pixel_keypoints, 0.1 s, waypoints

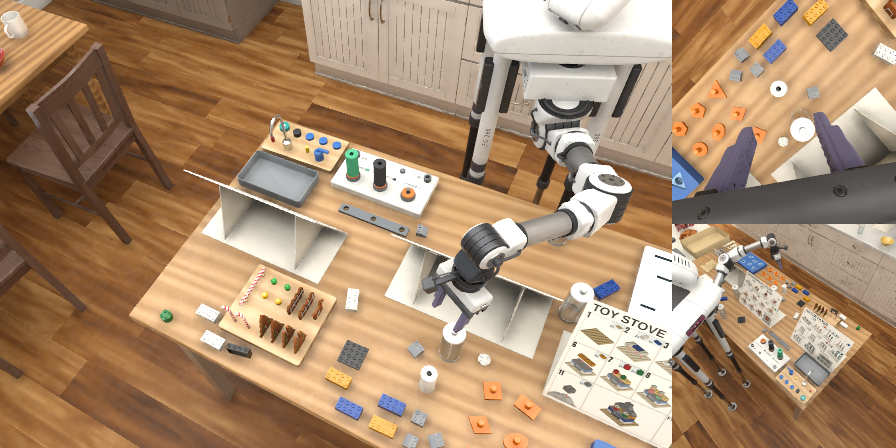R 234 188 1145, -14 66 74, -53 -68 51, 58. Base. Camera 2249, -8 -56 -82

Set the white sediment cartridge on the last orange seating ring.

R623604524
